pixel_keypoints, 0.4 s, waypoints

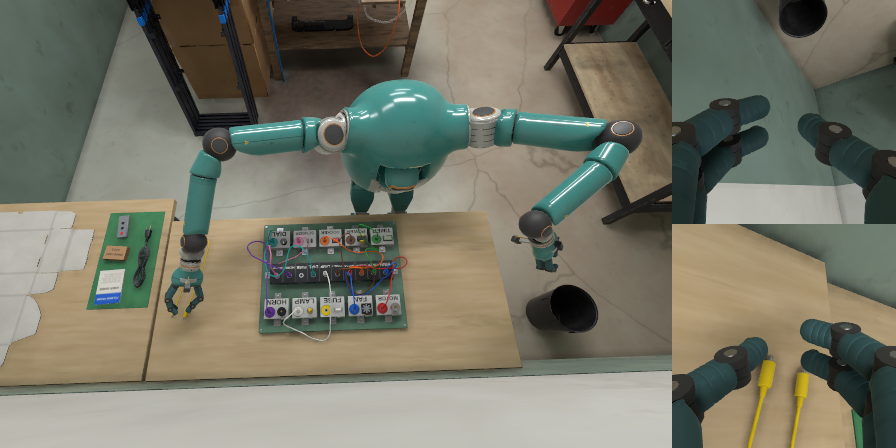R -491 270 1017, -28 93 25, -87 -13 -48, 21, tips 0 -20 145, 12 19 147, -12 19 147. L 652 106 960, 62 45 64, 43 -88 19, 18, tips 0 18 145, 12 -17 146, -12 -18 147. Base. Camera 1951, -1 -38 -93

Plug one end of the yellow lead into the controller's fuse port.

R349575512353625512336625509t500500500i500501501m500500500 L705526500715544499712557501t500500500i500500500m500500500 B500500500
